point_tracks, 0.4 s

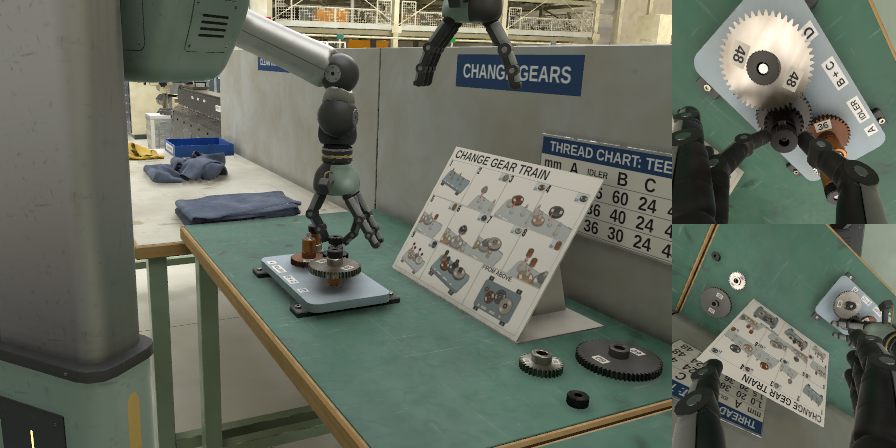R 211 -235 1043, -2 97 25, -91 -12 41, 126, tips 0 -75 145, 23 74 147, 0 74 147, -23 74 147. L -1 23 1286, -2 97 26, -94 -10 32, 27, tips 0 23 145, 23 -89 140, 0 -21 147, -23 -83 144. Base. Camera 450, 2 -97 -25
0: (472.0, -2.1, 1.014)
1: (512.8, 78.1, 1.014)
2: (422.9, 75.3, 1.073)
3: (0.000, -0.075, 0.145)
4: (0.023, 0.074, 0.147)
5: (0.000, 0.074, 0.147)
6: (-0.023, 0.074, 0.147)
10: (335.8, 174.7, 1.256)
11: (323.6, 233.2, 1.294)
12: (345.9, 235.7, 1.279)
13: (0.000, 0.023, 0.145)
14: (0.023, -0.089, 0.140)
15: (0.000, -0.021, 0.147)
16: (-0.023, -0.083, 0.144)
base: (0.000, 0.000, 0.000)

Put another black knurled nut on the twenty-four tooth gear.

0: (472.2, -2.0, 1.014)
1: (513.1, 78.3, 1.014)
2: (423.1, 75.5, 1.073)
10: (336.0, 174.6, 1.256)
11: (323.0, 236.3, 1.272)
12: (346.5, 232.7, 1.301)
13: (0.000, 0.027, 0.145)
14: (0.023, -0.095, 0.135)
15: (0.000, -0.025, 0.147)
16: (-0.023, -0.094, 0.136)
